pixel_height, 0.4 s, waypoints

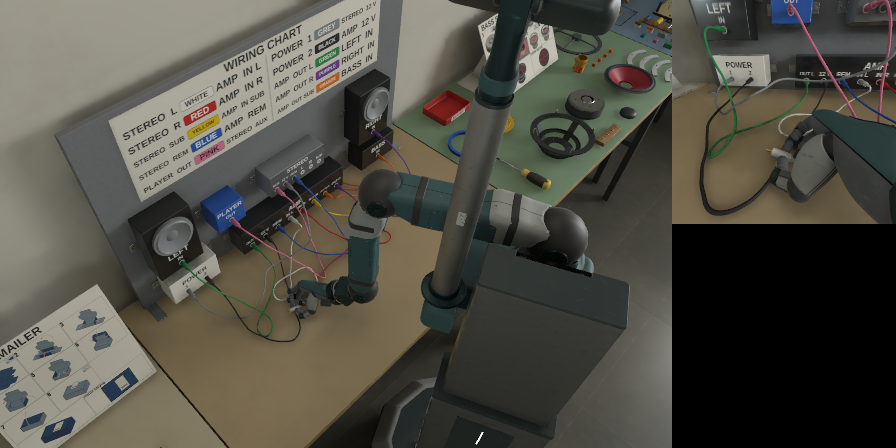R -121 1327 794, -56 75 -34, -53 0 85, 0, tips 18 36 105, 19 58 106, 6 43 69. Base. Camera 1326, 0 77 64, 100 0 0

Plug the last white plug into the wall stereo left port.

R292309008500501500500t501510495i502490496m500500496 B500500500
